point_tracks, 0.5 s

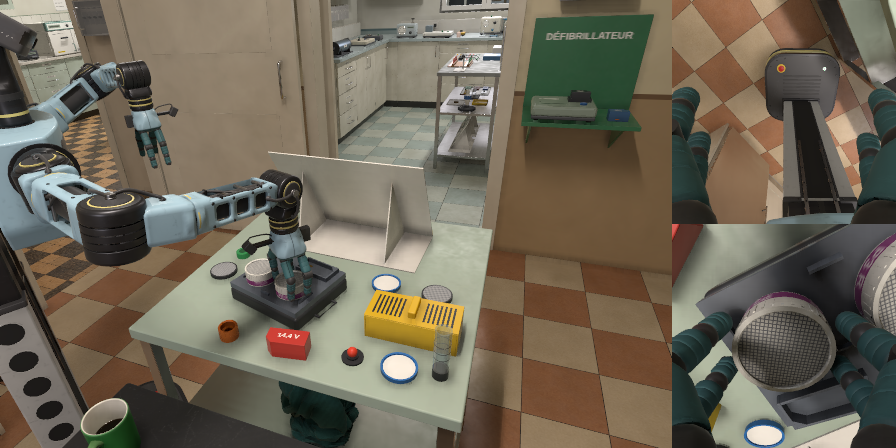R -98 125 948, 5 88 47, -47 -40 79, 70, tips 19 -43 131, 19 43 131, -19 43 131, -19 -44 131. L -514 -192 1230, 5 88 47, 58 36 -73, 112, tips 19 66 131, 19 -66 131, -19 -66 131, -19 66 131. Base. Camera 632, -5 -88 -47
0: (284.3, 232.7, 0.891)
1: (298.5, 291.2, 0.912)
2: (282.2, 270.5, 0.983)
3: (0.019, -0.043, 0.131)
4: (0.019, 0.043, 0.131)
5: (-0.019, 0.043, 0.131)
6: (-0.019, -0.044, 0.131)
10: (142.7, 112.8, 1.174)
11: (160.2, 161.1, 1.182)
12: (147.7, 149.7, 1.279)
13: (0.019, 0.066, 0.131)
14: (0.019, -0.066, 0.131)
15: (-0.019, -0.066, 0.131)
16: (-0.019, 0.066, 0.131)
base: (0.000, 0.000, 0.000)

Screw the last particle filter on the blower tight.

0: (284.2, 232.3, 0.890)
1: (310.6, 277.6, 0.951)
2: (269.3, 282.7, 0.942)
10: (142.6, 112.9, 1.174)
11: (160.1, 161.2, 1.182)
12: (147.6, 149.8, 1.279)
